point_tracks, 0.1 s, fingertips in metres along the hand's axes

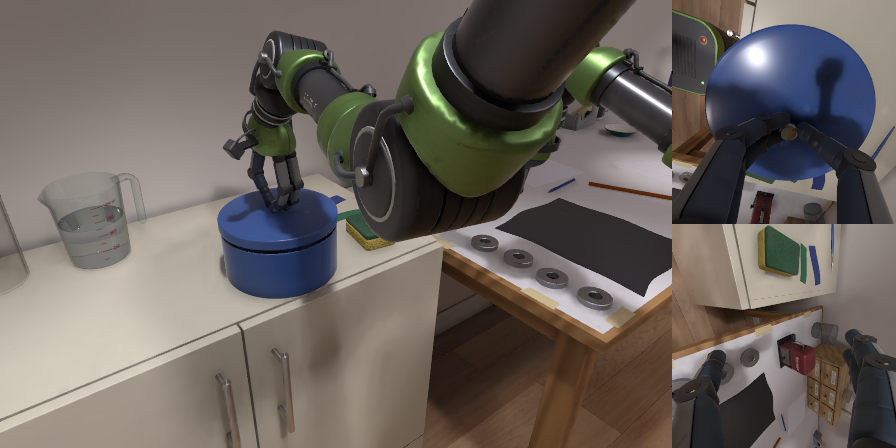R 250 -91 817, -38 37 85, -42 -89 19, 126, tips 0 -75 146, 12 74 147, -12 74 147. L -96 -35 771, 5 88 47, -72 -29 62, 9, tips 0 22 145, 12 -3 144, -12 -7 147. Camera 456, -2 -88 -47
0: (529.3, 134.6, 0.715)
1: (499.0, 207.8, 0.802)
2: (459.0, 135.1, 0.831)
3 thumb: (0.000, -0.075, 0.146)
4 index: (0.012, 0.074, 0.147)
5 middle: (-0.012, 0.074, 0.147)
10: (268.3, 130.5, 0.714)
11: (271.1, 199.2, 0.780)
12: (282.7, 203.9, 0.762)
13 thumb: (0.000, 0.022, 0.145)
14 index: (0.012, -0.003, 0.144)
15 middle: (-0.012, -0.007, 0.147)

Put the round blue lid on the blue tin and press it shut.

0: (529.5, 134.6, 0.715)
1: (499.1, 207.8, 0.802)
2: (459.2, 135.1, 0.831)
10: (268.6, 135.5, 0.718)
11: (273.2, 204.1, 0.781)
12: (281.1, 207.4, 0.768)
13 thumb: (0.000, 0.005, 0.138)
14 index: (0.012, 0.005, 0.141)
15 middle: (-0.012, 0.012, 0.137)
